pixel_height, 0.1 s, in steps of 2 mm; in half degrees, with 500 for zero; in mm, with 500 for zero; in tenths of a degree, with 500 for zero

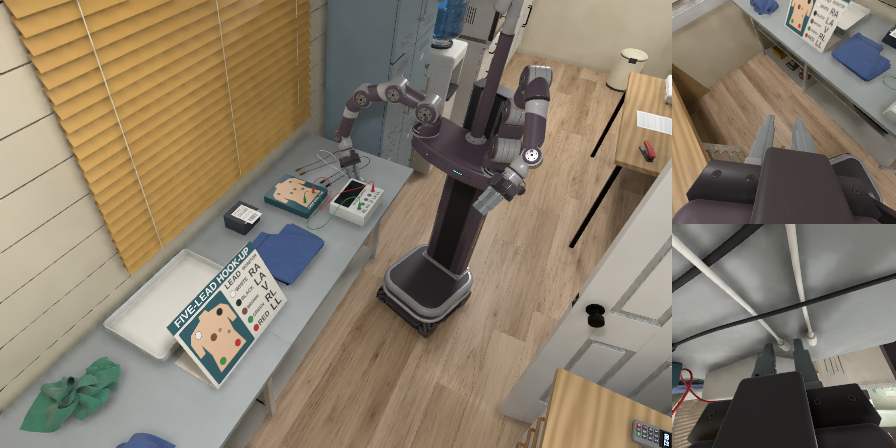R 153 1450 1789, 32 77 -55, 86 1 51, 28. L 517 997 1099, -64 69 -35, -25 24 94, 28. Base. Camera 2253, 3 70 71, 100 -4 0

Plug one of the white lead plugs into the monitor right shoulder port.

R354179399500500500500 L480207628 B500500500
